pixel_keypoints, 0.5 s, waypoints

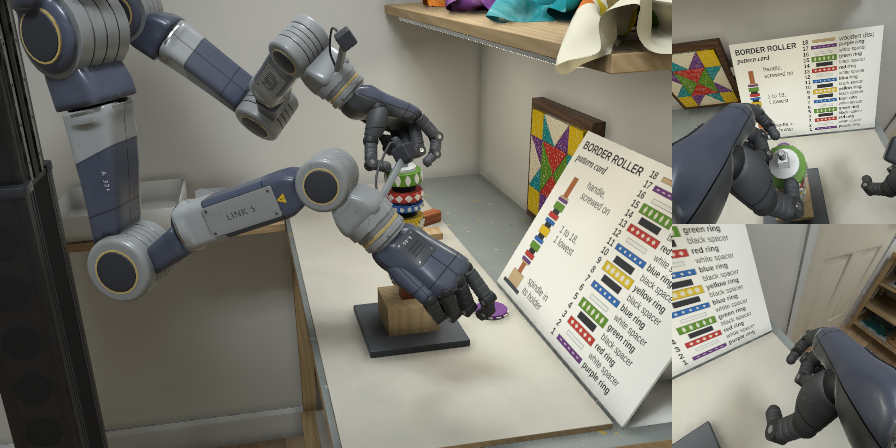R 157 106 868, 39 70 60, 67 23 -70, 36, tips 15 12 115, 15 82 115, 6 43 74, -10 40 65, -22 39 59. L 103 -77 975, 22 97 -12, -93 17 -34, 33, tips 16 -14 109, 15 -80 110, 7 -43 72, -10 -40 62, -22 -39 57. Base. Camera 544, -5 -93 -35

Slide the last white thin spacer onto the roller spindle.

R593527500603611502641634498t500499500i500501500m500500500r500500500l500500501 L547295510549416509584408511t499502501i500501500m500500502r500500504l500500502 B500500500
